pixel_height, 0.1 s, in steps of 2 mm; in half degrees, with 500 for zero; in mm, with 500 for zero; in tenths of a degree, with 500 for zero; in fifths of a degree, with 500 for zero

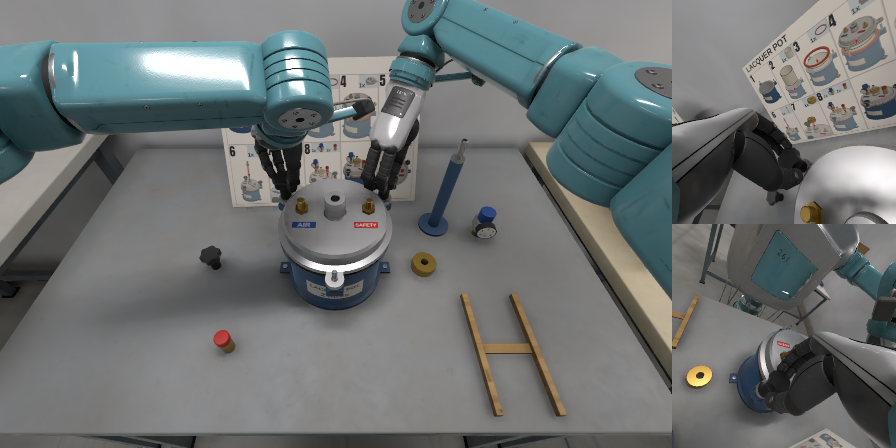R 84 333 379, 0 100 0, -58 0 -81, 33, tips 15 22 124, 21 71 125, 4 71 126. L -85 333 381, 0 100 0, 58 0 -82, 32, tips 15 -22 124, 21 -69 126, 4 -69 125. Base. Head 0 50. Camera 1278, 0 77 64, 100 0 0

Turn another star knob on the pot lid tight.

R387176473500510500495t500503500i500501500m500500499 L283175473500510500484t500501500i500501500m500505500 B500500500
